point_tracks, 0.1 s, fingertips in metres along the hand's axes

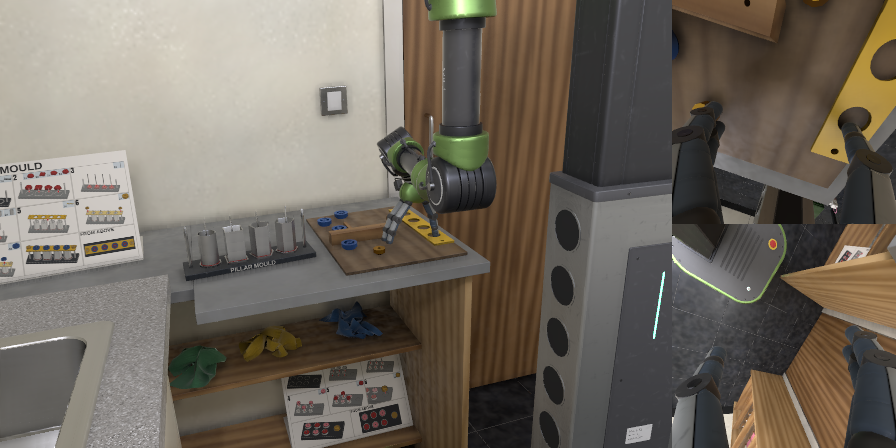R 586 54 1192, -15 83 54, -75 -45 48, 126, tips 0 -75 146, 12 74 147, -12 74 147. L 194 27 1367, -6 96 27, 89 -7 45, 126, tips 0 75 146, 12 -74 146, -12 -74 147. Base. Camera 1384, -6 -94 -33
0: (623.1, 201.4, 1.128)
1: (633.2, 263.5, 1.157)
2: (567.8, 232.6, 1.228)
3 thumb: (0.000, -0.075, 0.146)
4 index: (0.012, 0.074, 0.147)
5 middle: (-0.012, 0.074, 0.147)
10: (416.2, 187.4, 1.335)
11: (434.4, 231.4, 1.401)
12: (386.9, 235.9, 1.334)
13 thumb: (0.000, 0.075, 0.146)
14 index: (0.012, -0.074, 0.146)
15 middle: (-0.012, -0.074, 0.147)
base: (0.000, 0.000, 0.000)

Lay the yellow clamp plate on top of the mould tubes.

0: (623.2, 201.4, 1.128)
1: (633.3, 263.5, 1.157)
2: (567.9, 232.6, 1.227)
10: (424.9, 191.2, 1.300)
11: (443.1, 236.2, 1.366)
12: (394.8, 241.0, 1.300)
15 middle: (-0.012, -0.074, 0.146)
